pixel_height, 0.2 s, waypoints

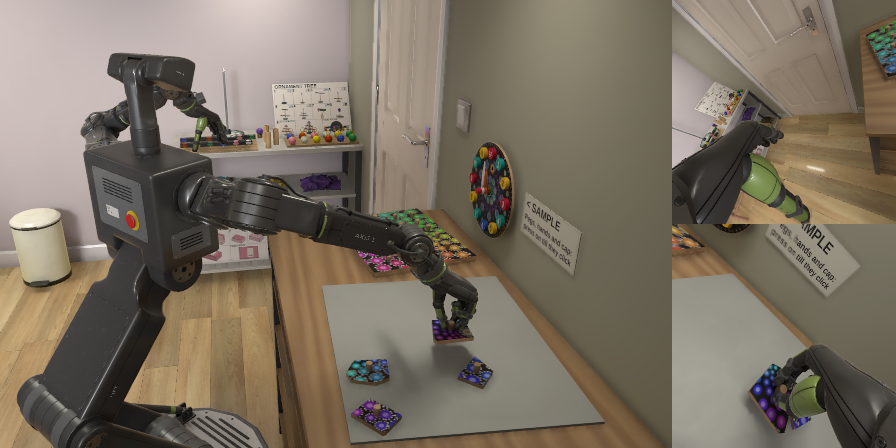R 235 668 1028, -1 100 -1, 96 1 28, 7, tips 15 36 125, 24 56 125, 7 58 126, -10 40 61, -22 40 55. L -394 513 1798, 0 100 0, -64 0 -77, 96, tips 15 12 123, 21 -106 124, 4 -106 125, -13 -107 122, -28 -104 102. Base. Camera 748, 0 40 92, 100 0 0

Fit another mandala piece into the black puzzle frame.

R446292081501500500493t500504499i500500500m500496499r500500500l500500500 L209143235500500500500 B500501500
